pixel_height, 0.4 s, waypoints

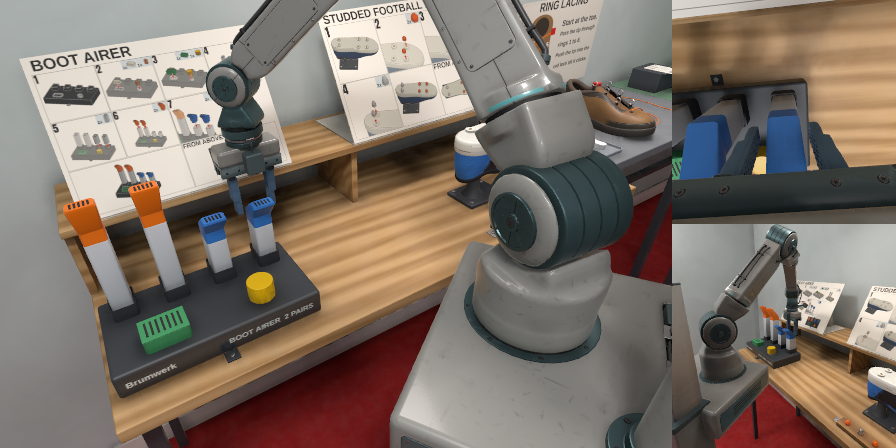R -173 426 717, 0 100 -1, 87 0 50, 53. Base. Camera 603, -3 56 83, 100 5 0

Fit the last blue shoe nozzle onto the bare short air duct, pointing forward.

R254169257 B500500500
